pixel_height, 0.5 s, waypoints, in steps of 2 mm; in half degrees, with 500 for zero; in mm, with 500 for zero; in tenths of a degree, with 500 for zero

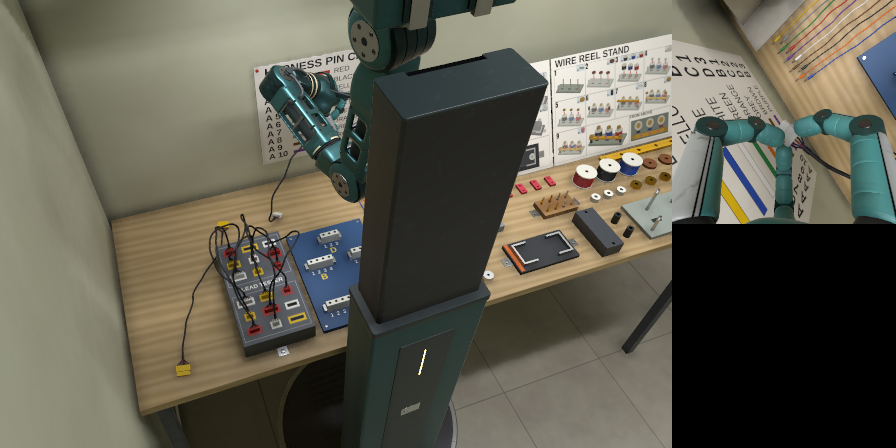R 7 913 1146, 29 91 28, -68 41 -61, 17, tips 0 -9 129, 18 10 136, -18 10 136. Base. Camera 1924, 1 75 67, 100 -2 0

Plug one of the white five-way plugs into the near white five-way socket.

R367144466487534519485t500500500i482490485m518490485 B500500500
